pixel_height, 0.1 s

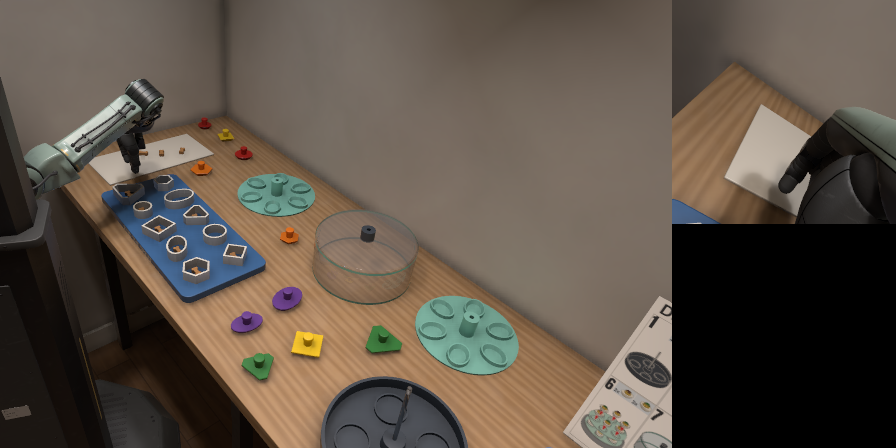R -491 729 1232, 0 100 1, -59 -1 81, 24, tips 19 26 149, 20 86 150, 8 52 88, -13 48 79. Base. Camera 812, 6 58 81, 99 -10 0

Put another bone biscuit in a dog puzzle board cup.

R132153083501482501501t500499500i500500500m500500501r500500500 B500500500
